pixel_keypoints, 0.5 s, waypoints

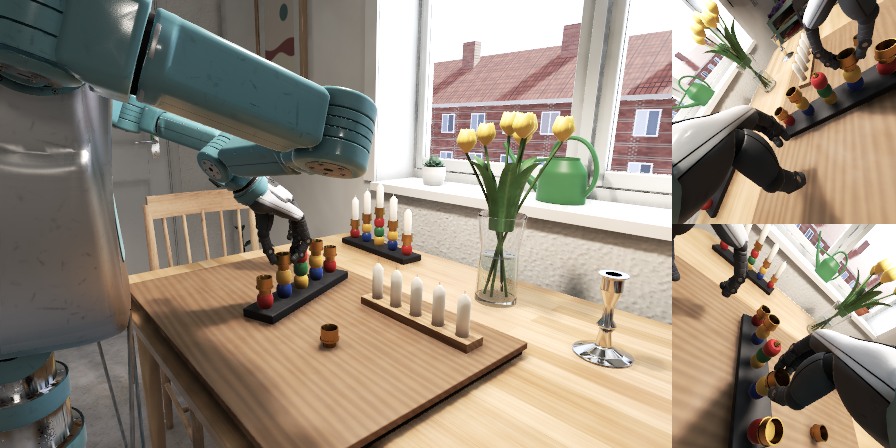R -102 62 837, -1 97 24, 90 -10 42, 22, tips 14 28 124, 24 64 125, 6 65 125. L -138 21 1021, 0 97 22, -98 -4 20, 52, tips 15 -13 124, 24 -80 126, 6 -80 125. Base. Camera 374, 0 -97 -23

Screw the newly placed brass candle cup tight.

R444454502439546511453546489t504514496i500493498m500495498 L439436500t500500500i500499499m500500500 B500500500
